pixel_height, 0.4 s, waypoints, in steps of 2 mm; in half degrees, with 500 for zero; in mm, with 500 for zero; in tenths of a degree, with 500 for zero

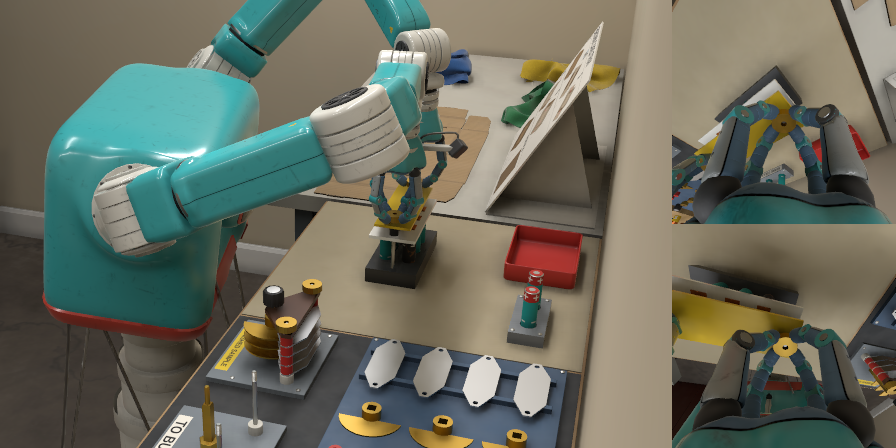R 98 618 1342, -1 100 -1, -74 -1 -67, 19, tips 0 -15 123, 17 0 123, 0 17 124, -16 0 123. L 138 619 1470, 0 100 0, 16 0 99, 19, tips 0 17 123, 17 0 123, 0 -16 122, -16 0 122. Base. Camera 1536, 1 43 90, 100 -1 0

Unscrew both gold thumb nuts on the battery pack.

R393211459500465500504t500497500i502500500m500502500r497500500 L414179459499465500503t500502500i502500500m500497500r498500500 B500500500
